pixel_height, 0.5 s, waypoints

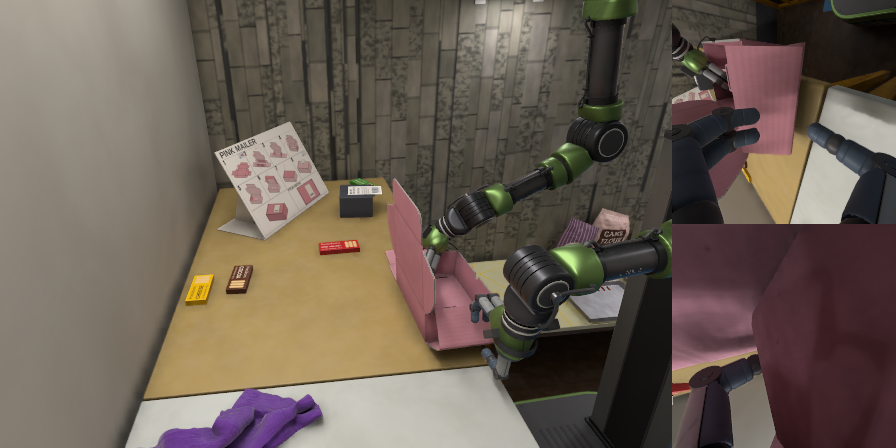R 161 627 986, -61 66 -43, 39 -22 -89, 0, tips 0 -8 128, 12 6 129, -12 7 129. L 253 569 680, -14 67 73, 5 74 -67, 46, tips 0 32 130, 12 -31 130, -12 -31 130. Base. Camera 643, -2 43 90, 100 4 0

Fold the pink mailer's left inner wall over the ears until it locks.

R408277011500500499500t500507498i500487489m500492496 L474339042512501501499t500501499i500500500m500500500 B500500500
